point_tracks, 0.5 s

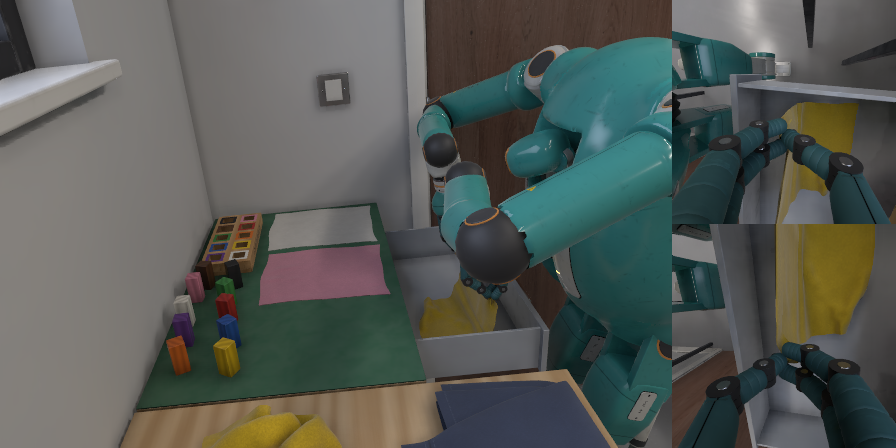R 289 46 1234, 30 86 41, -95 29 9, 0, tips 0 -6 146, 12 6 147, -12 1 146. L 298 128 1049, 30 87 40, -95 29 8, 0, tips 0 6 146, 12 -5 147, -12 -3 147. Base. Camera 1415, -10 -91 -41
0: (450.7, 196.8, 1.186)
1: (466.1, 242.1, 1.234)
2: (457.6, 244.6, 1.235)
3: (0.000, -0.006, 0.146)
4: (0.012, 0.006, 0.147)
5: (-0.012, 0.001, 0.146)
10: (476.9, 236.1, 1.001)
11: (483.8, 290.7, 1.050)
12: (493.9, 287.8, 1.049)
13: (0.000, 0.006, 0.146)
14: (0.012, -0.005, 0.147)
15: (-0.012, -0.003, 0.147)
base: (0.000, 0.000, 0.000)

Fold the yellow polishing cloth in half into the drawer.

0: (438.5, 182.7, 1.171)
1: (450.8, 230.4, 1.220)
2: (441.9, 232.4, 1.221)
3: (0.000, 0.013, 0.136)
4: (0.012, -0.008, 0.140)
5: (-0.012, -0.011, 0.140)
10: (462.5, 220.0, 0.987)
11: (465.5, 276.9, 1.036)
12: (475.8, 274.6, 1.035)
13: (0.000, -0.012, 0.136)
14: (0.012, 0.008, 0.141)
15: (-0.012, 0.010, 0.140)
